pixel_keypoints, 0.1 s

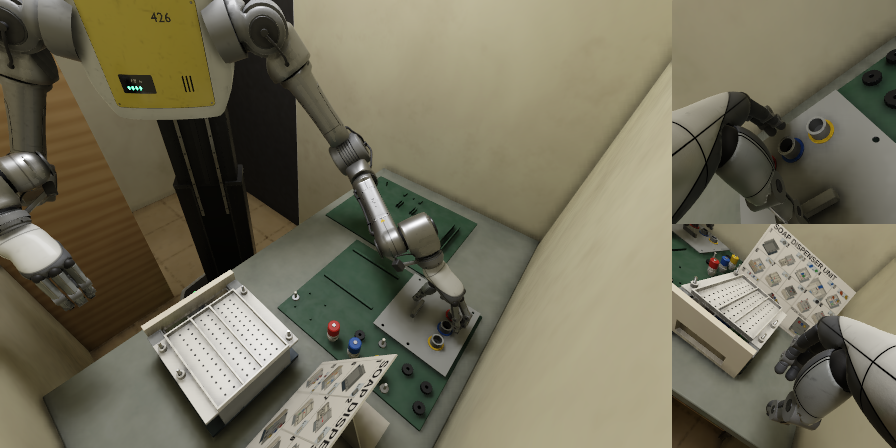R -508 129 613, 1 77 64, 81 36 -46, 33, tips 15 26 135, 25 75 135, 6 76 135, -11 76 131. L 259 228 803, -3 75 66, -76 -45 47, 104, tips 9 10 133, 26 -112 135, 7 -113 136, -11 -44 71. Base. Camera 752, 6 -74 -67

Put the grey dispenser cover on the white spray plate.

R207530500237586502251606498t500500500i500500500m500500500 L609594516577617511617655517t500500500i500500500m500500500r500500500 B500500500
